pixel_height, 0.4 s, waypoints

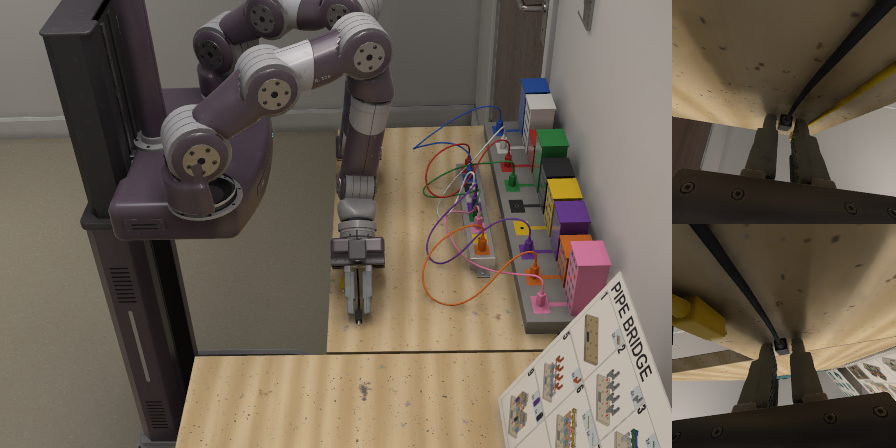R -9 1029 1103, -2 65 -76, 100 0 -3, 18. L 4 1029 1605, 3 64 77, -100 0 3, 18. Base. Camera 1049, -3 61 79, 100 5 0

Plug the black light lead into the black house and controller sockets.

R358307020500500500482 L359153019500500500482
